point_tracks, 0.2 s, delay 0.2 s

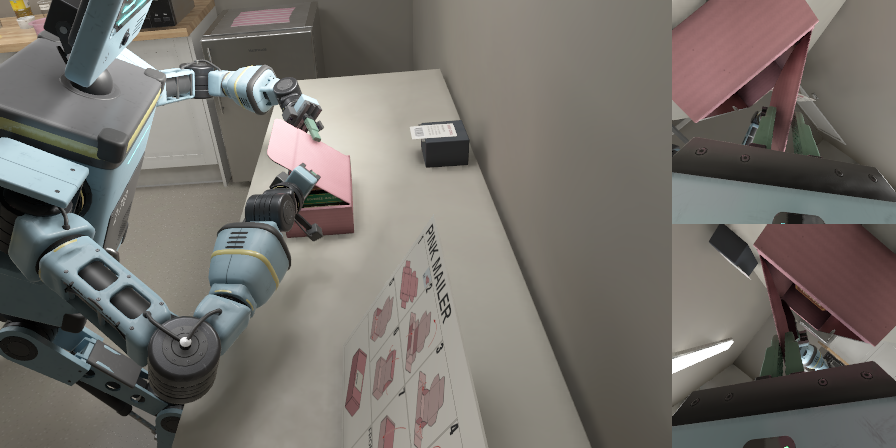R -55 -95 1136, 30 -36 88, -55 69 47, 6. L -57 -196 1282, 32 70 -64, 54 -69 -48, 24. Base. Camera 1537, -9 -82 -57
0: (287.9, 196.3, 1.030)
1: (312.5, 173.8, 1.130)
2: (306.1, 182.6, 1.142)
10: (297.2, 113.1, 1.358)
11: (316.0, 134.4, 1.271)
12: (306.4, 148.3, 1.292)
base: (0.000, 0.000, 0.000)

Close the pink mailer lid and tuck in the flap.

0: (288.1, 197.4, 1.032)
1: (311.6, 175.4, 1.133)
2: (306.6, 182.2, 1.142)
10: (290.2, 96.8, 1.375)
11: (314.2, 113.2, 1.286)
12: (296.9, 137.3, 1.323)
